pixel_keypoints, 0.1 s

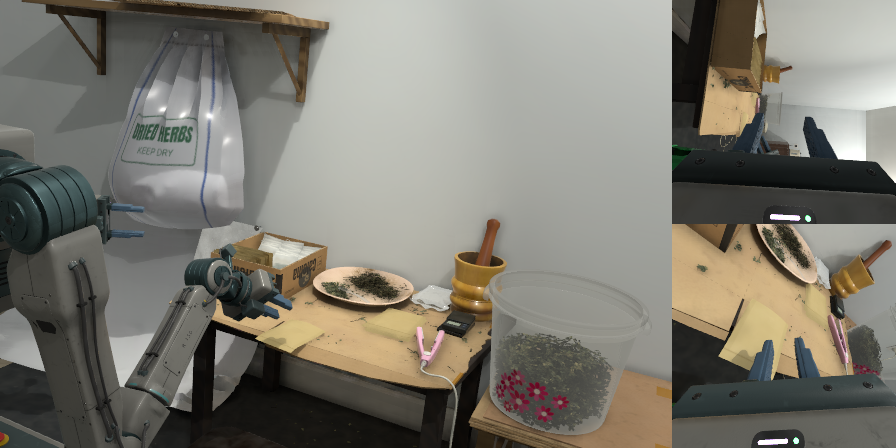R -117 178 1382, 58 38 72, 77 -55 -33, 26. L -477 -5 1598, 99 6 9, 8 -96 -26, 50. Camera 623, 9 -96 -26

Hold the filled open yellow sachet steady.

R388636473427651478437629481 L253491500
